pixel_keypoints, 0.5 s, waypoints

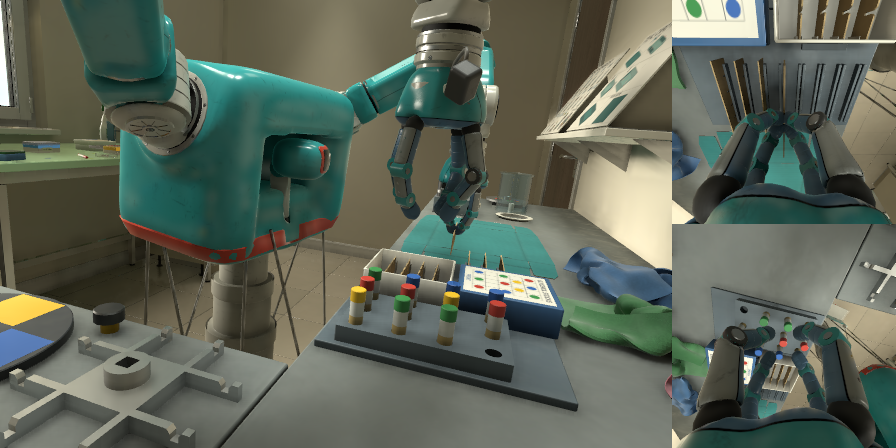R 91 -19 412, -8 97 22, -65 -22 73, 31, tips 0 -22 123, 22 0 123, 0 22 123, -22 0 123. L 217 6 754, -8 97 23, -89 3 -45, 1, tips 0 7 123, 7 0 123, 0 -7 123, -7 0 123. Base. Camera 250, 8 -97 -22

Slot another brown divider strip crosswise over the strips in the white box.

R607281499614478495569463503t500499500i500500500m500500500r500500500 L611395396599506397602504404t500488493i480500486m500518487r519500487 B500500500
